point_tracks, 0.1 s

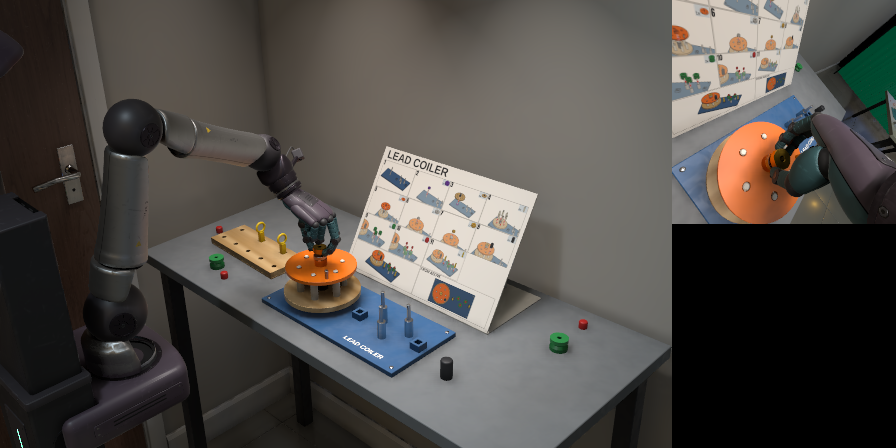R -36 50 1713, 4 90 44, 90 16 -40, 22, tips 16 28 124, 24 65 125, 6 65 125, -10 43 56, -22 42 51. Base. Camera 1733, -5 -90 -44
0: (315.6, 195.1, 1.660)
1: (309.6, 244.4, 1.722)
2: (327.2, 247.8, 1.705)
3: (0.016, 0.028, 0.124)
4: (0.024, 0.065, 0.125)
5: (0.006, 0.065, 0.125)
6: (-0.010, 0.043, 0.056)
7: (-0.022, 0.042, 0.051)
base: (0.000, 0.000, 0.000)

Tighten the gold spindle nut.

0: (315.6, 195.2, 1.661)
1: (315.6, 243.9, 1.725)
2: (321.6, 248.8, 1.703)
3: (0.018, 0.047, 0.118)
4: (0.023, 0.055, 0.122)
5: (0.006, 0.057, 0.122)
6: (-0.011, 0.043, 0.056)
